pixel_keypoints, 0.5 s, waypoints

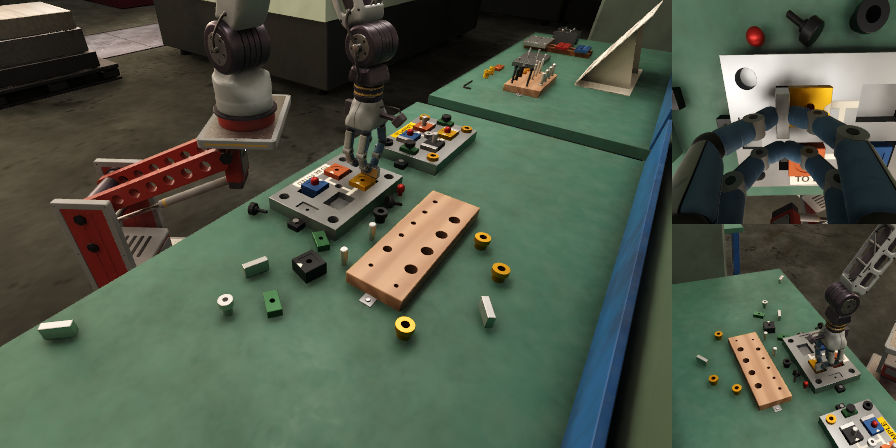R 63 -139 896, -2 79 61, -60 48 -64, 5, tips 19 -11 145, 18 10 145, -18 4 145, -18 -4 145. Base. Camera 503, 2 -79 -61

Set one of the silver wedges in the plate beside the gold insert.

R530340510528412506523418511t499536475i500451456m500454455r500546456 B500500500
